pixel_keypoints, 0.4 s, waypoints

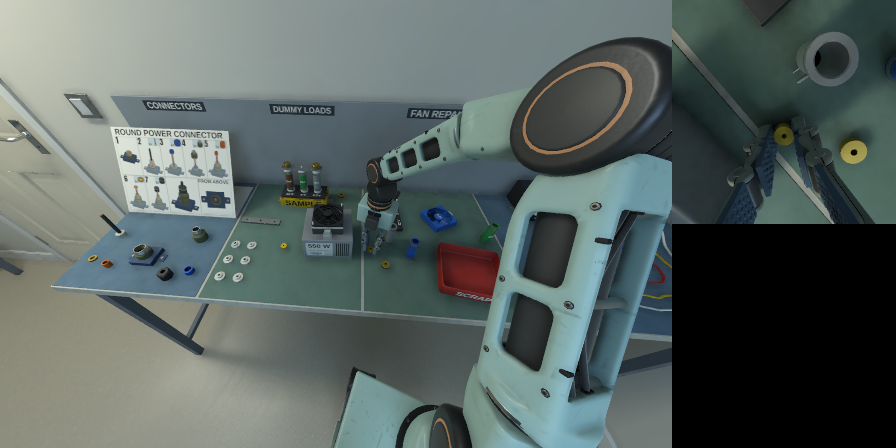R 111 71 715, 0 69 72, 89 33 -31, 19. Camera 590, 0 -69 -72

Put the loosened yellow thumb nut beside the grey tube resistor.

R539492500526527503541536497
